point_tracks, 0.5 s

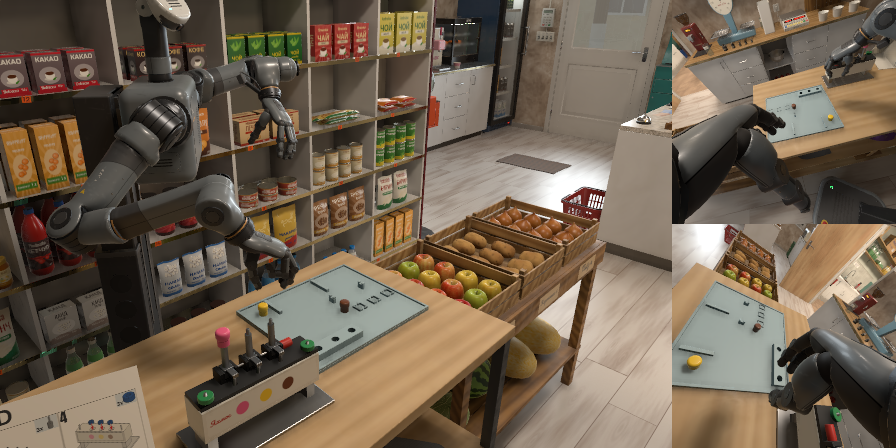R -142 125 1163, 0 92 40, 95 -12 29, 37, tips 17 20 124, 26 74 125, 6 73 125, -13 40 66. L -194 -216 1503, -34 92 21, -80 -40 45, 96, tips 17 13 122, 29 -106 123, 6 -107 125, -18 -107 121. Base. Camera 1616, 0 -92 -40
0: (267.1, 230.2, 1.115)
1: (256.7, 282.5, 1.155)
2: (282.4, 278.5, 1.171)
3: (0.017, 0.020, 0.124)
4: (0.026, 0.074, 0.125)
5: (0.006, 0.073, 0.125)
6: (-0.013, 0.040, 0.066)
10: (279.8, 105.0, 1.478)
11: (251.1, 139.3, 1.528)
12: (281.8, 153.0, 1.477)
13: (0.017, 0.013, 0.122)
14: (0.029, -0.106, 0.123)
15: (0.006, -0.107, 0.125)
16: (-0.018, -0.107, 0.121)
base: (0.000, 0.000, 0.000)

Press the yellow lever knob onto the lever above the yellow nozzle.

0: (260.9, 230.7, 1.210)
1: (253.0, 281.0, 1.241)
2: (273.5, 273.4, 1.275)
4: (0.026, 0.073, 0.125)
10: (279.8, 105.0, 1.478)
11: (251.2, 139.4, 1.528)
12: (281.9, 153.1, 1.477)
